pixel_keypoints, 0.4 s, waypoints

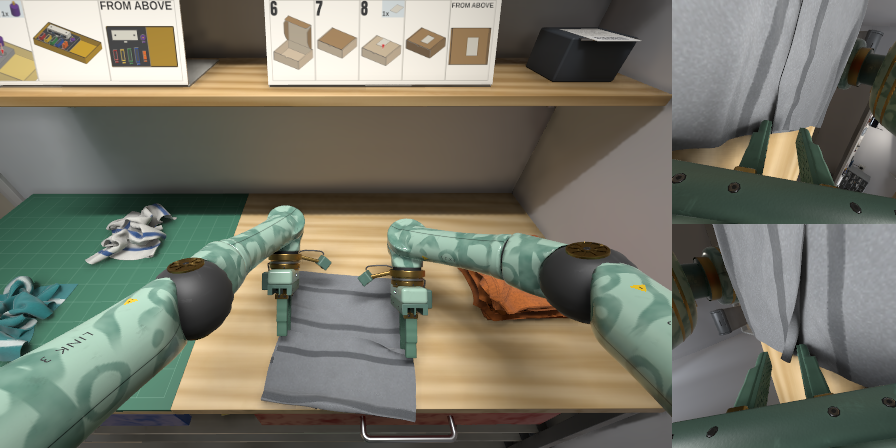R 142 243 560, -1 100 -10, 0 10 100, 30. L -108 214 591, 0 100 -9, 0 -9 -100, 30. Base. Head 0 43. Camera 1368, 0 -73 -68

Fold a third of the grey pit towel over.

R571585493574684500568670500 L448560497445653498450641508 B500500500 E500500
